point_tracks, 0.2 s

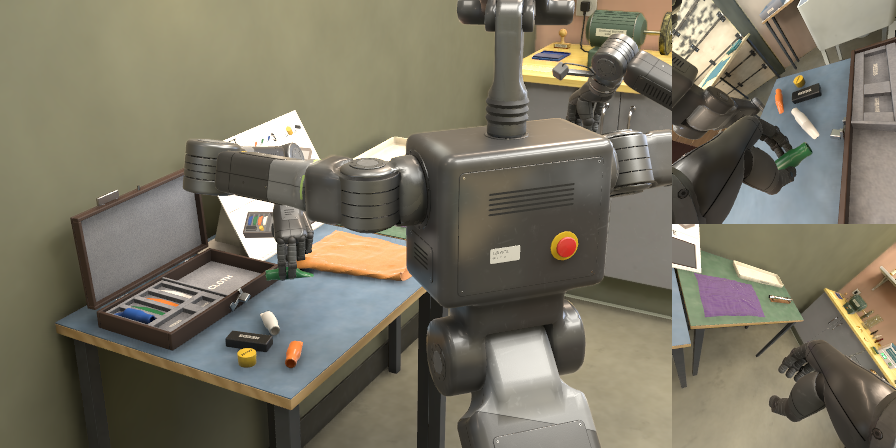R 517 -181 1968, 2 92 38, -12 -37 92, 36, tips 15 21 125, 21 72 125, 4 73 125, -12 73 122, -27 75 109. L -101 93 1880, 2 93 37, -17 -36 92, 19, tips 15 -29 124, 24 -64 125, 6 -63 125, -10 -43 56, -22 -42 51. Base. Camera 862, -2 -93 -37
0: (583.5, 81.9, 1.922)
1: (584.0, 141.5, 1.942)
2: (574.3, 133.8, 1.993)
3: (0.015, 0.021, 0.125)
4: (0.021, 0.072, 0.125)
5: (0.004, 0.073, 0.125)
6: (-0.012, 0.073, 0.122)
7: (-0.027, 0.075, 0.109)
10: (282.6, 213.7, 1.836)
11: (283.7, 265.0, 1.898)
12: (286.1, 273.0, 1.862)
13: (0.015, -0.029, 0.124)
14: (0.024, -0.064, 0.125)
15: (0.006, -0.063, 0.125)
16: (-0.010, -0.043, 0.056)
17: (-0.022, -0.042, 0.051)
base: (0.000, 0.000, 0.000)

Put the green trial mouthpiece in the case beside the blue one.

0: (583.4, 81.8, 1.922)
1: (583.9, 141.4, 1.942)
2: (574.3, 133.7, 1.993)
4: (0.021, 0.071, 0.125)
10: (272.5, 214.4, 1.830)
11: (273.6, 267.5, 1.885)
12: (277.1, 272.1, 1.864)
13: (0.018, -0.056, 0.114)
14: (0.022, -0.051, 0.121)
15: (0.006, -0.050, 0.119)
17: (-0.021, -0.041, 0.051)
